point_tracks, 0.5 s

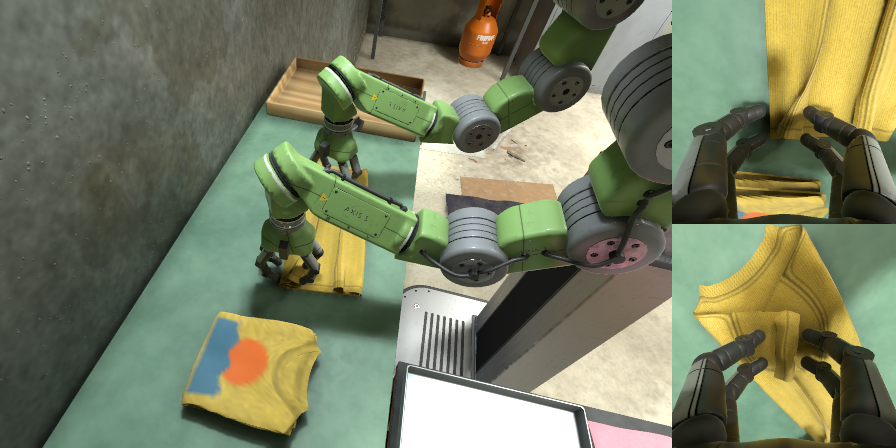R -6 -103 898, -6 65 76, 79 49 -36, 39, tips 18 -28 147, 18 28 147, -18 28 147, -18 -28 147. L -90 91 740, -6 65 76, 99 12 -2, 40, tips 18 28 146, 18 -28 146, -18 -28 146, -18 28 146. Base. Camera 1455, 7 -65 -76
0: (335.8, 139.2, 0.807)
1: (322.9, 174.7, 0.908)
2: (342.5, 185.9, 0.887)
3: (0.018, -0.028, 0.147)
4: (0.018, 0.028, 0.147)
5: (-0.018, 0.028, 0.147)
6: (-0.018, -0.028, 0.147)
10: (287.5, 230.3, 0.650)
11: (304.5, 270.7, 0.740)
12: (274.3, 266.9, 0.741)
13: (0.018, 0.028, 0.146)
14: (0.018, -0.028, 0.146)
15: (-0.018, -0.028, 0.146)
16: (-0.018, 0.028, 0.146)
base: (0.000, 0.000, 0.000)

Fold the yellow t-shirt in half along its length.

0: (339.4, 141.1, 0.803)
1: (325.9, 176.4, 0.905)
2: (345.8, 187.8, 0.884)
6: (-0.018, -0.028, 0.146)
10: (293.0, 230.8, 0.649)
11: (309.4, 271.1, 0.740)
12: (279.1, 267.3, 0.741)
